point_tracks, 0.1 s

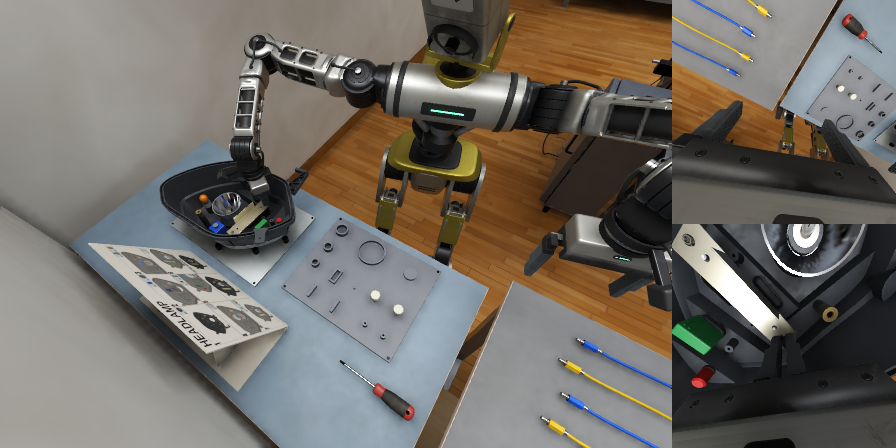R -222 -75 973, 7 56 83, -41 -74 53, 8. L 370 84 485, 7 57 82, -94 -23 23, 110. Base. Camera 836, -7 -57 -82
0: (253.0, 172.3, 0.873)
1: (265.3, 202.0, 0.965)
2: (262.7, 195.8, 0.980)
10: (626.0, 235.7, 0.387)
11: (526.5, 265.7, 0.500)
12: (620.2, 288.2, 0.470)
base: (0.000, 0.000, 0.000)

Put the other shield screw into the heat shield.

0: (252.9, 172.8, 0.871)
1: (263.4, 201.9, 0.965)
2: (264.5, 196.9, 0.976)
10: (625.9, 235.5, 0.386)
11: (526.4, 265.5, 0.500)
12: (620.1, 288.1, 0.470)
